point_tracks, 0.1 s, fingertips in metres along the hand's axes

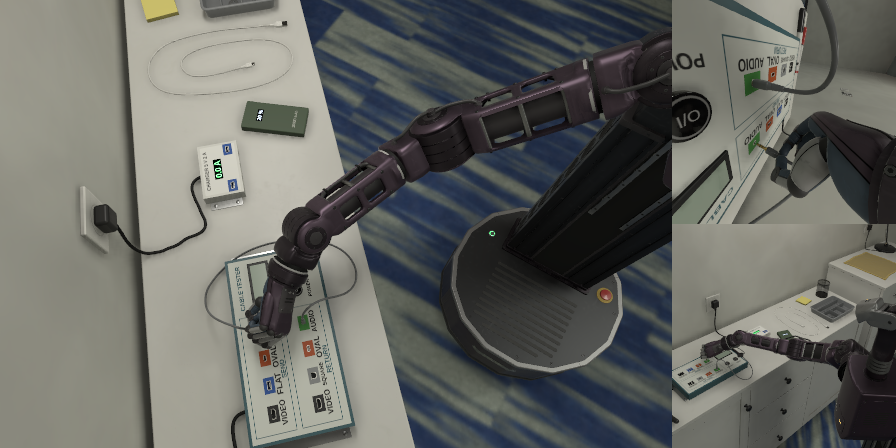R -144 179 806, -78 47 42, 32 87 -38, 0, tips 15 31 90, 16 44 92, 5 38 54, -8 35 48, -18 34 44. Camera 1681, 0 -39 -92
0: (302.1, 302.4, 0.755)
1: (246.1, 325.6, 0.810)
2: (249.2, 337.2, 0.802)
3 thumb: (0.015, 0.031, 0.090)
4 index: (0.016, 0.044, 0.092)
5 middle: (0.005, 0.038, 0.054)
6 ring: (-0.008, 0.035, 0.048)
7 little: (-0.018, 0.034, 0.044)

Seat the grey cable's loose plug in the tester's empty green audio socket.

0: (301.7, 303.8, 0.758)
1: (245.9, 326.8, 0.812)
2: (248.9, 338.4, 0.805)
3 thumb: (0.015, 0.035, 0.088)
4 index: (0.016, 0.041, 0.090)
6 ring: (-0.009, 0.035, 0.048)
7 little: (-0.018, 0.035, 0.044)
